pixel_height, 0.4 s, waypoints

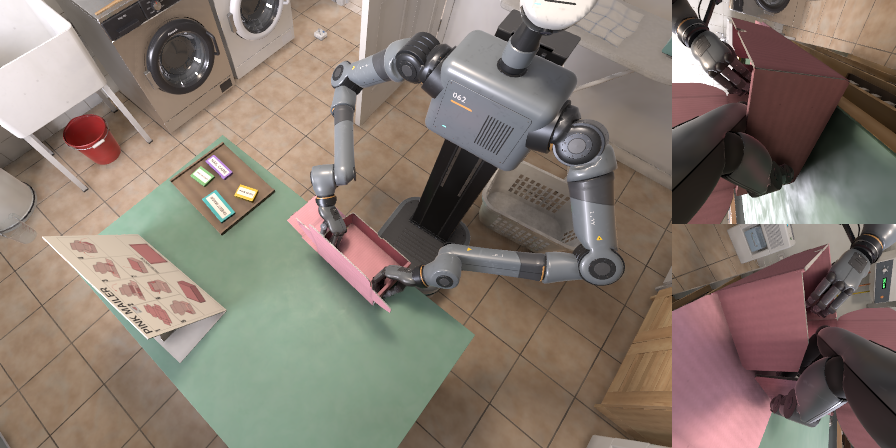R -40 1096 448, -41 80 -44, 73 0 -69, 6, tips 14 31 124, 24 51 125, 6 57 124, -14 58 121. L 140 1095 282, -41 77 -49, 72 -4 -69, 4, tips 14 -41 122, 25 -61 123, 6 -61 124, -14 -61 121. Base. Camera 1124, -1 91 42, 100 1 0

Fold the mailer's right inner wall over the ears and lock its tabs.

R327239040501501499541t502482499i502526500m500522501r499518500 L384293018500499498496t507473487i499513495m500508497r500503499 B500500500
